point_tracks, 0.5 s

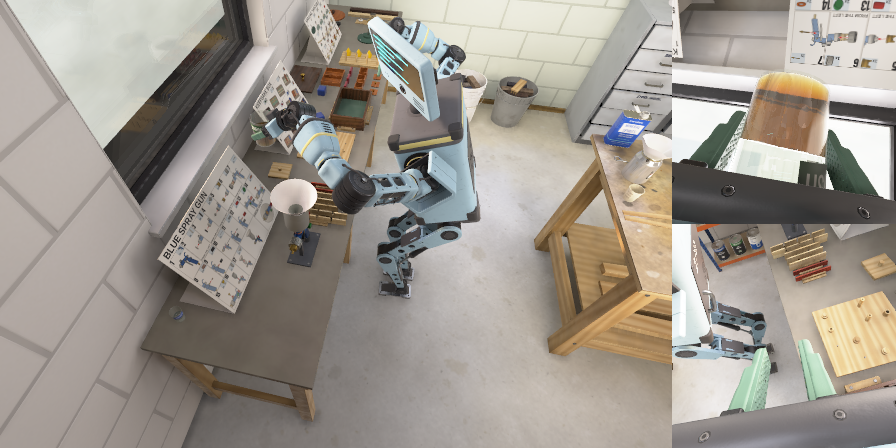R 217 -685 1674, -24 97 11, -95 -25 18, 30. L -253 -325 1267, -70 6 71, -48 69 -54, 74. Base. Camera 2079, 1 -61 -79
0: (389.1, 46.5, 1.661)
1: (387.8, 74.2, 1.670)
2: (377.1, 72.2, 1.679)
10: (282.8, 120.3, 1.182)
11: (253.6, 136.9, 1.242)
12: (269.8, 121.7, 1.293)
base: (0.000, 0.000, 0.000)

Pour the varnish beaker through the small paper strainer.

10: (282.8, 120.2, 1.182)
11: (254.1, 136.2, 1.243)
12: (269.3, 122.0, 1.291)
base: (-0.019, 0.081, -0.004)
